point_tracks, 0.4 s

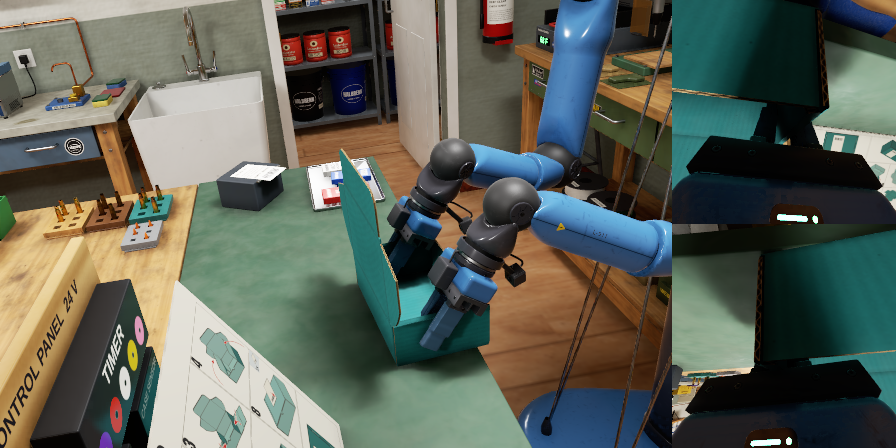R 95 77 1056, -46 83 33, 24 47 -85, 14. L 135 162 854, -46 84 27, 20 40 -89, 22. Base. Camera 1493, -11 -88 -46
0: (420.7, 210.4, 1.016)
1: (384.5, 260.7, 1.070)
2: (390.4, 270.6, 1.041)
10: (470.2, 266.2, 0.821)
11: (432.2, 341.9, 0.835)
12: (422.2, 325.4, 0.873)
base: (0.000, 0.000, 0.000)

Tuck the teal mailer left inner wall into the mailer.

0: (421.9, 215.0, 1.017)
1: (384.7, 264.3, 1.070)
2: (389.1, 272.2, 1.050)
10: (469.9, 265.6, 0.816)
11: (430.5, 339.2, 0.836)
12: (423.8, 328.4, 0.861)
